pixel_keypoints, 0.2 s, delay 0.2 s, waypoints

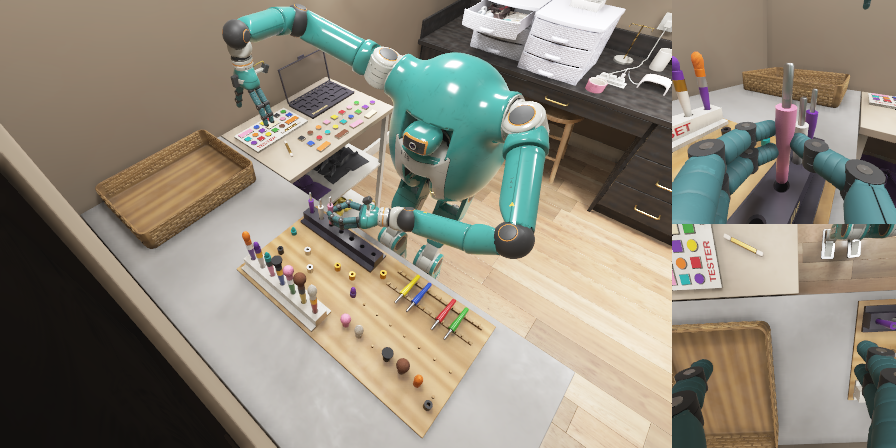R -263 -358 1149, 2 64 76, 74 50 -45, 126, tips 0 -75 146, 12 74 147, -12 74 147. L -9 -35 1138, -96 -9 27, 25 -74 63, 9, tips 0 14 144, 12 -14 147, -12 -12 146. Base. Camera 955, -2 -64 -76

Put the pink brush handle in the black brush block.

R409277500i500500500m500500500 L533494513497486512496493517t500481491i500518493m500514493 B500500500
